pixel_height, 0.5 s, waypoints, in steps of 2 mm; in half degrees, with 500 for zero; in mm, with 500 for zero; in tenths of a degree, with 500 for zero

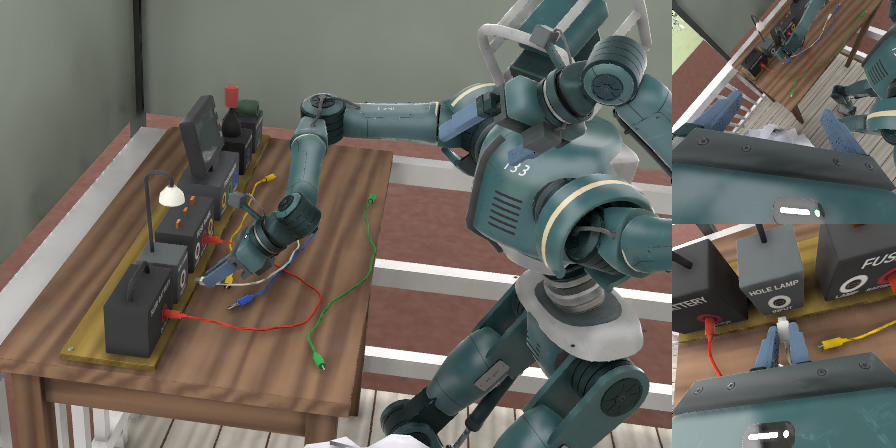R -163 871 1428, -72 69 8, 12 1 99, 15. L 221 446 1099, -54 67 51, 84 39 37, 110. Base. Camera 1747, 3 46 89, 100 -7 0

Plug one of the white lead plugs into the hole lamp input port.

R197275438500498500485 L482143651500500500500 B500500500
